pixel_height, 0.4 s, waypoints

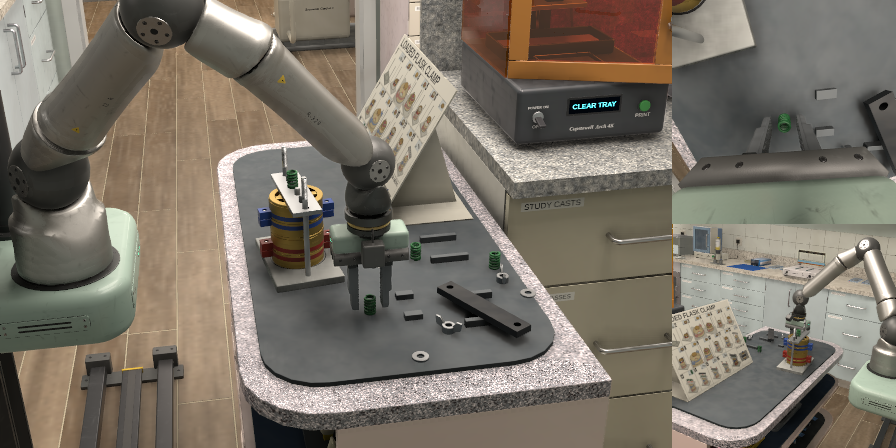R 33 709 1189, 0 100 0, 99 0 13, 35. Base. Camera 741, -1 44 90, 100 3 0

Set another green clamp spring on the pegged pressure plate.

R369298033500500500475 B500499500
